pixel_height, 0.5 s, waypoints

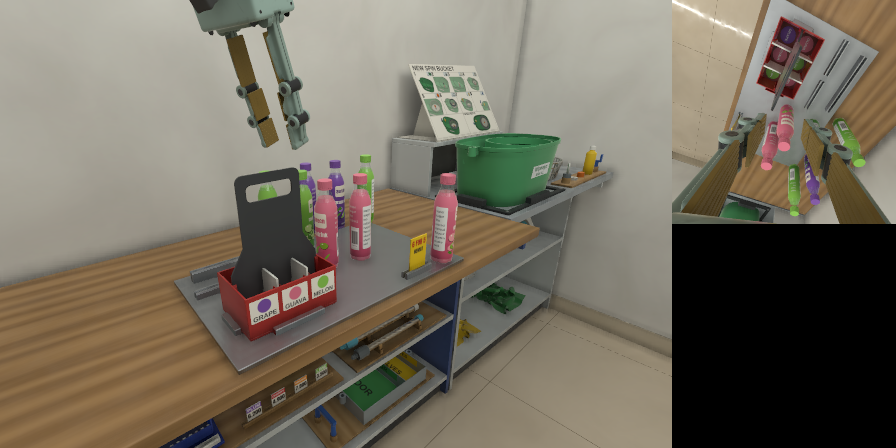R -93 61 608, 18 96 23, -82 1 58, 56. Camera 383, -1 35 94, 100 3 0

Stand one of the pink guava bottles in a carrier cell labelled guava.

R316144284491432504500
